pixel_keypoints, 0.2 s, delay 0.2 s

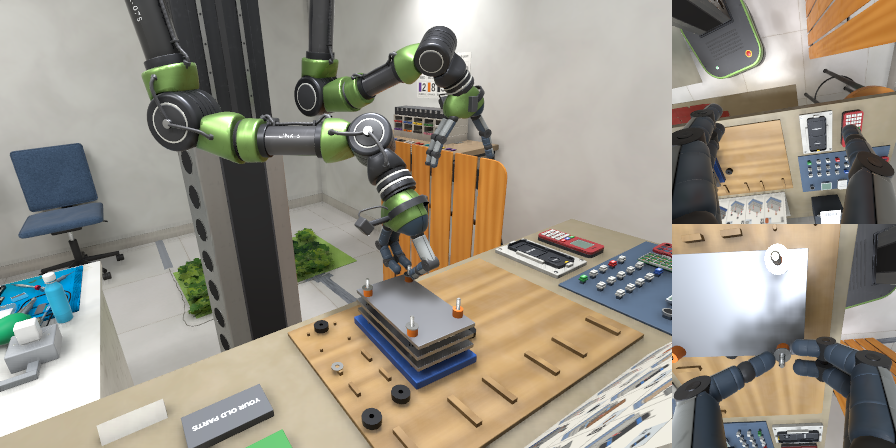R 124 87 676, 13 91 39, -49 -28 83, 16, tips 0 -17 130, 12 16 130, -12 16 130. L 286 -155 896, 7 92 37, 96 -16 22, 126, tips 0 75 145, 12 -74 147, -12 -74 147. Base. Camera 429, -7 -93 -37

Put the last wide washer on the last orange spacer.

R562449469575557466559543476t500496500i500504500m500504500 L626316500 B500500500
